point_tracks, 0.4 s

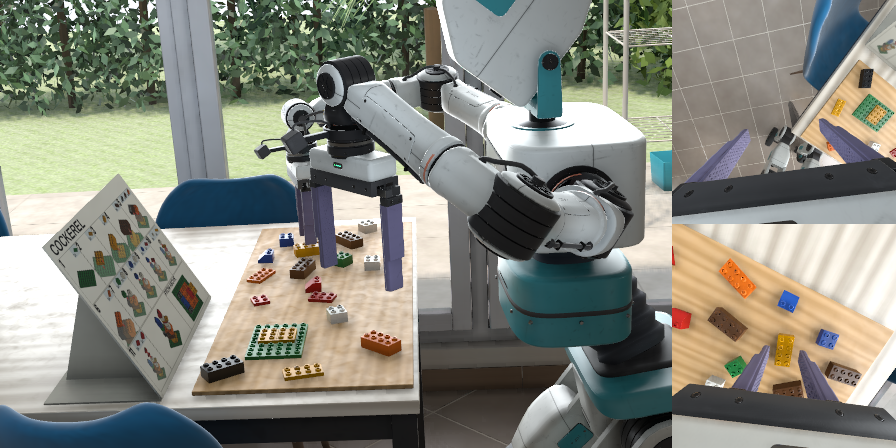R -60 22 2179, 7 95 30, -22 -28 93, 54. L 33 61 1397, 8 95 30, -62 -19 76, 128. Base. Camera 733, -7 -95 -30
0: (302.3, 179.0, 2.143)
1: (310.1, 238.2, 2.145)
2: (303.6, 228.1, 2.213)
10: (352.7, 183.6, 1.361)
11: (325.7, 256.3, 1.453)
12: (395.1, 280.4, 1.341)
base: (0.000, 0.000, 0.000)

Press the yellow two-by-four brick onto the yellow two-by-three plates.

0: (302.6, 190.8, 2.151)
1: (310.0, 249.0, 2.158)
2: (304.4, 240.0, 2.217)
10: (352.6, 183.6, 1.361)
11: (325.6, 256.4, 1.453)
12: (395.0, 280.5, 1.341)
